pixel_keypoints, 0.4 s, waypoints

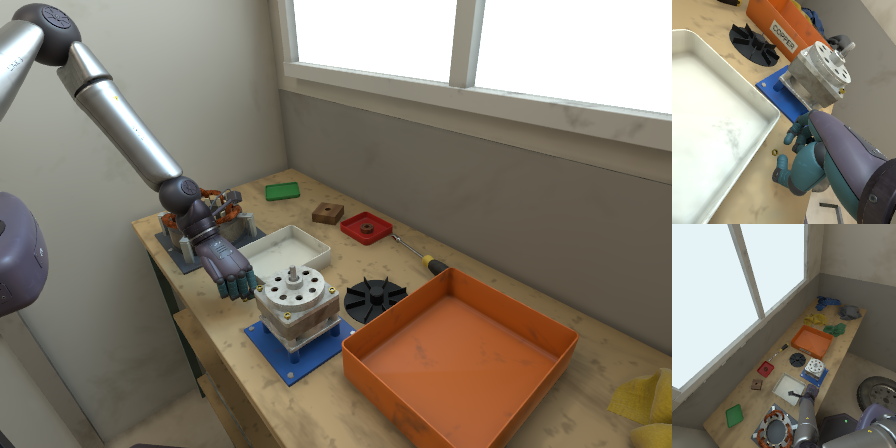R -196 148 788, 5 86 51, 77 29 -57, 8, tips 17 31 106, 18 64 108, 6 44 74, -10 40 66, -21 39 59. Base. Camera 1360, -5 -86 -51

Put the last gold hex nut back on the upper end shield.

R399550517404613517415622516t500500500i500499500m500500500r500500499l500500500
